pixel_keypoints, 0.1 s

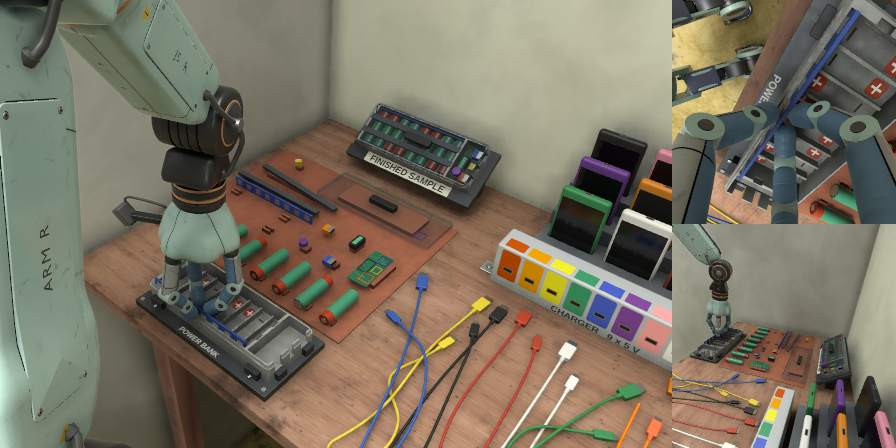R -171 100 771, -11 85 52, 62 -35 70, 10, tips 0 -14 147, 10 7 146, -10 7 146. Camera 608, 4 -78 -62

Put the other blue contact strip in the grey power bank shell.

R362486490353617489374600493t500500500i501500500m499500501
